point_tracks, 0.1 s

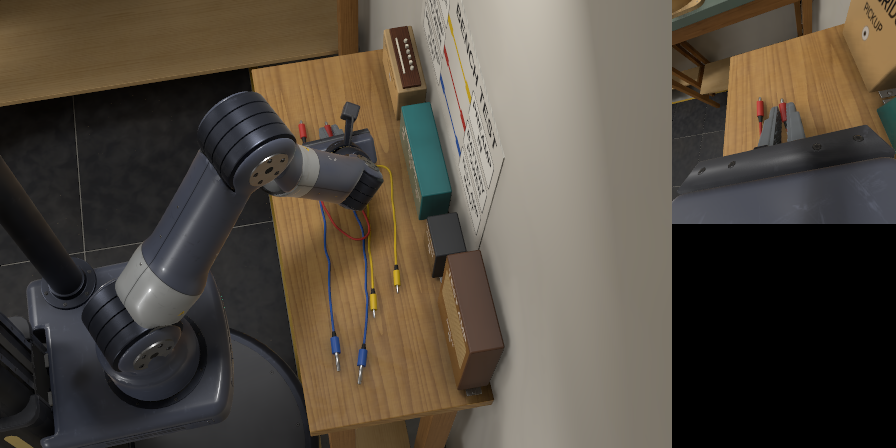R -11 -155 1719, -17 -41 89, 97 -23 8, 11. Camera 1538, -2 -41 -91
0: (341.3, 157.4, 1.612)
1: (320.1, 134.6, 1.718)
2: (337.4, 130.6, 1.721)

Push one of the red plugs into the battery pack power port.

0: (340.1, 157.3, 1.586)
1: (325.1, 132.4, 1.693)
2: (336.8, 130.6, 1.694)
